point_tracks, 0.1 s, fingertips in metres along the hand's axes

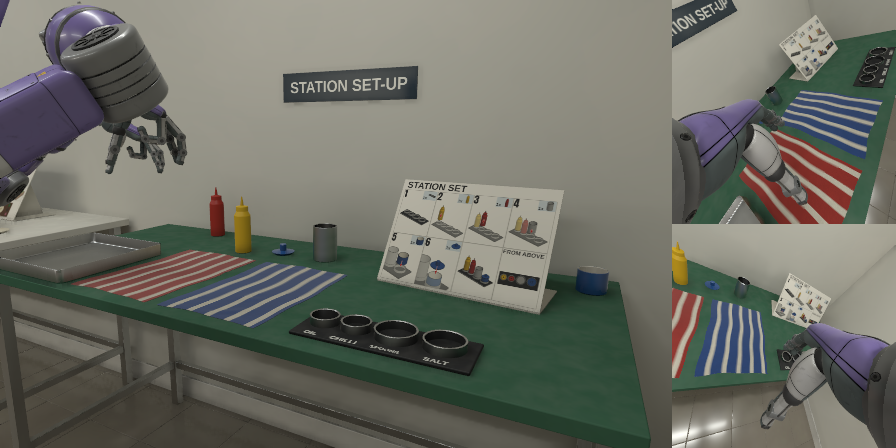R -354 -122 881, -1 98 19, 87 -9 48, 96, tips 15 -12 123, 23 106 124, 6 106 125, -10 41 67. L -507 -140 1196, 6 100 6, -90 8 -43, 96, tips 15 12 123, 23 -106 124, 6 -106 125, -10 -40 66. Base. Camera 402, 0 -98 -19
0: (140.1, 90.5, 0.857)
1: (110.5, 158.0, 0.853)
2: (177.1, 156.6, 0.908)
3 thumb: (0.015, -0.012, 0.123)
4 index: (0.023, 0.106, 0.124)
5 middle: (0.006, 0.106, 0.125)
6 ring: (-0.010, 0.041, 0.067)
10: (130.2, 119.6, 1.189)
11: (108.9, 168.3, 1.171)
12: (158.6, 166.9, 1.221)
13 thumb: (0.015, 0.012, 0.123)
14 index: (0.023, -0.106, 0.124)
15 middle: (0.006, -0.106, 0.125)
16 ring: (-0.010, -0.040, 0.066)
base: (0.000, 0.000, 0.000)

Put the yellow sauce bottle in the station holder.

0: (140.1, 90.3, 0.857)
1: (110.6, 157.9, 0.853)
2: (177.1, 156.5, 0.908)
5 middle: (0.005, 0.106, 0.125)
6 ring: (-0.010, 0.041, 0.066)
10: (140.1, 120.1, 1.193)
11: (119.1, 168.6, 1.177)
12: (168.2, 167.1, 1.226)
16 ring: (-0.010, -0.040, 0.067)
